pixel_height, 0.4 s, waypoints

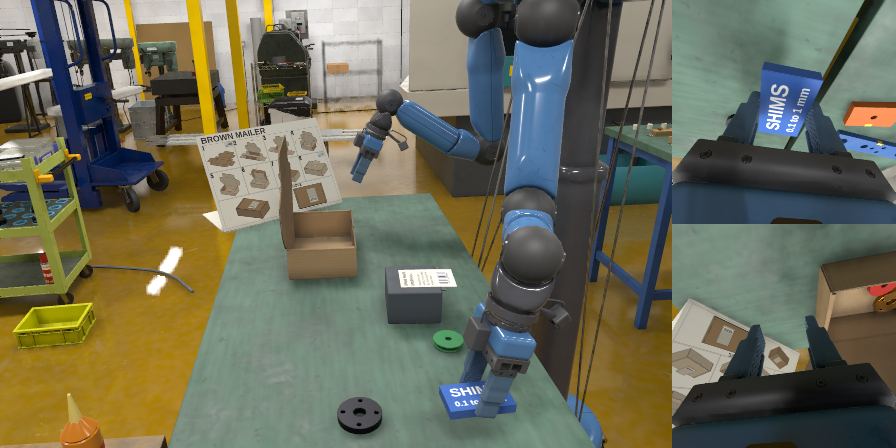R 43 458 1469, -43 90 -2, 4 0 -100, 50. L 185 523 608, -25 97 -3, 12 0 -99, 54. Base. Camera 616, -1 38 92, 100 4 0

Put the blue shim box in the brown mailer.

R356174159 L419322120500502501488 B500500500
